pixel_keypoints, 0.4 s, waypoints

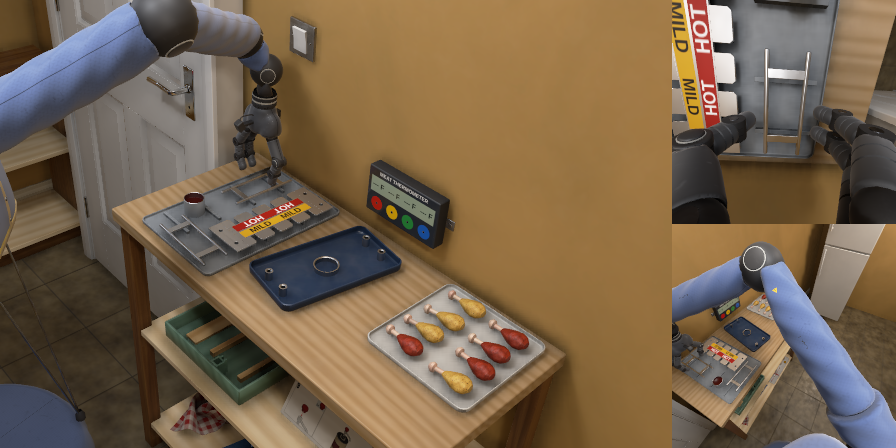R -190 -136 1962, -11 83 55, -68 -47 57, 75, tips 0 -49 177, 15 48 178, -15 48 178. Base. Camera 1103, 6 -81 -58

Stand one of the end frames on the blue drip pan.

R426366509436443508411417509t500500500i500500500m500500500
